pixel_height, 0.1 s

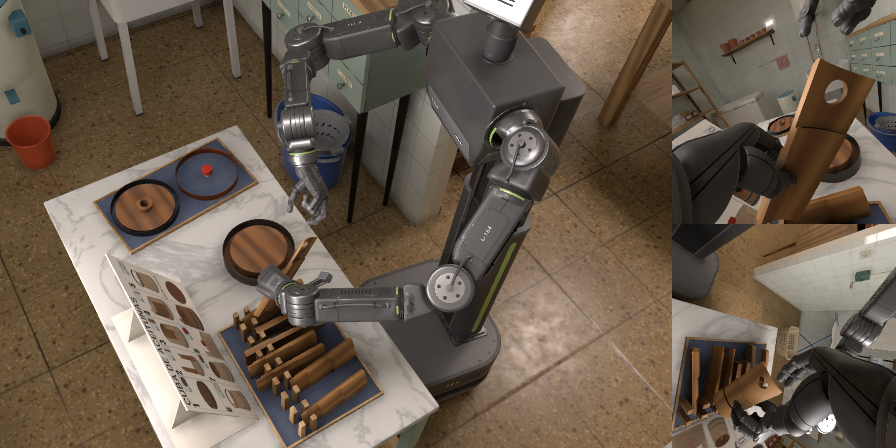R -5 1286 933, -44 75 -49, 88 24 -41, 38, tips 13 14 105, 20 64 105, 5 65 105, -8 34 55, -18 33 50. L -51 1422 840, 6 92 40, 79 20 -58, 4, tips 13 -32 104, 20 -48 105, 5 -48 105, -8 -35 47, -18 -35 43. Base. Camera 1637, 5 82 58, 100 -6 0

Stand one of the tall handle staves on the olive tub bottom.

R300213351500500500499t500500500i500500500m500500500r500500500l500500500 L272266226514495489496t508455464i495526485m498523484r500500500l500500500 B500500500
